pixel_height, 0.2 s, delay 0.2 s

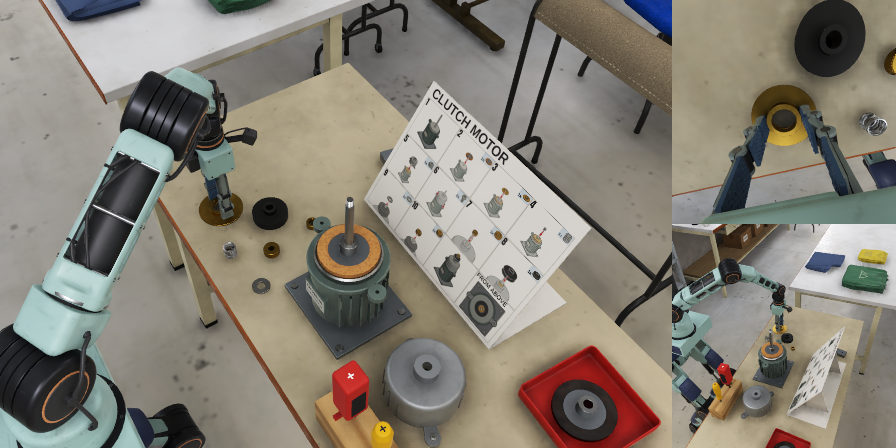R -243 1102 929, 0 100 0, 54 0 -84, 47. Base. Camera 1130, 0 79 62, 100 0 0

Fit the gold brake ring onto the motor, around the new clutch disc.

R217183085500500500489
